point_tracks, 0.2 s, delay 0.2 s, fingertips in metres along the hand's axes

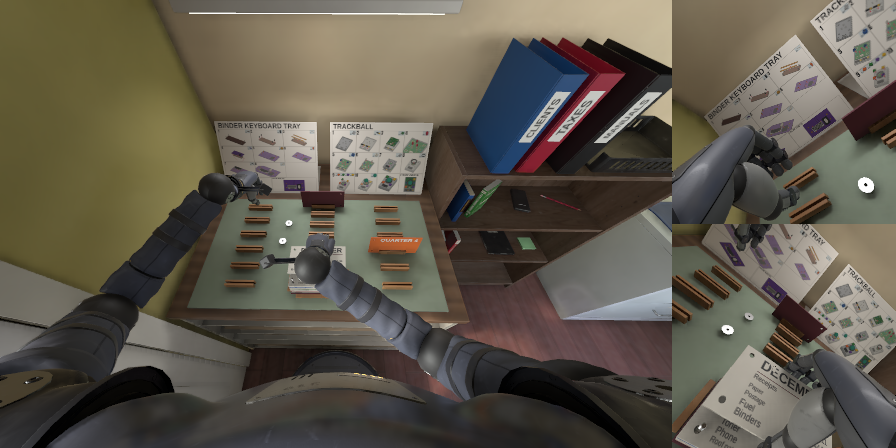R -59 106 668, 0 56 83, 2 -83 56, 87, tips 15 -6 124, 21 97 126, 4 96 125, -13 97 121, -28 93 108. L -254 -89 729, 0 43 90, -1 90 -43, 21, tips 15 -29 125, 21 -65 126, 4 -64 126, -12 -65 122, -28 -67 110. Base. Head 0 54. Camera 716, 0 -58 -81
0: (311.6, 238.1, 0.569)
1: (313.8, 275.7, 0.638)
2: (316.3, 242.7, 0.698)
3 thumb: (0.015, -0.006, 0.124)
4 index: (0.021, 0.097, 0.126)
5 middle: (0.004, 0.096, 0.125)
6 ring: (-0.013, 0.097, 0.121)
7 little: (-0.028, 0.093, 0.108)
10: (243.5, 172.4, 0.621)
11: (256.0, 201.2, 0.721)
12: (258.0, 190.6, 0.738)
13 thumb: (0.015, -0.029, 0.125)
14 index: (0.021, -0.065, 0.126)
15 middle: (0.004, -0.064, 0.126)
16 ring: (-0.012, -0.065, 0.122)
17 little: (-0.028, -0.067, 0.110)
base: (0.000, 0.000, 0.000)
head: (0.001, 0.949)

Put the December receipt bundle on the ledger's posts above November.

0: (312.2, 246.6, 0.560)
1: (313.8, 281.1, 0.634)
2: (316.0, 251.9, 0.685)
3 thumb: (0.015, -0.003, 0.124)
4 index: (0.021, 0.095, 0.125)
6 ring: (-0.013, 0.095, 0.122)
10: (243.4, 172.4, 0.621)
11: (256.0, 201.2, 0.720)
12: (258.0, 190.6, 0.738)
